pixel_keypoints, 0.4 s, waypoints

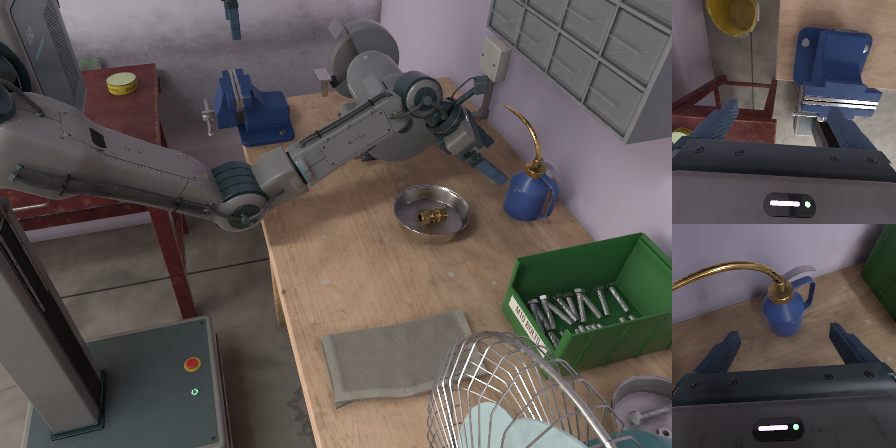R 299 -125 992, 76 48 44, -1 68 -73, 110. L -243 -470 1224, -1 73 68, 26 66 -70, 110. Camera 714, 1 -73 -68

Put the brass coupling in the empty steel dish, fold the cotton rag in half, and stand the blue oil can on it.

R651397551682416546698478551 L390131501400219501393186501
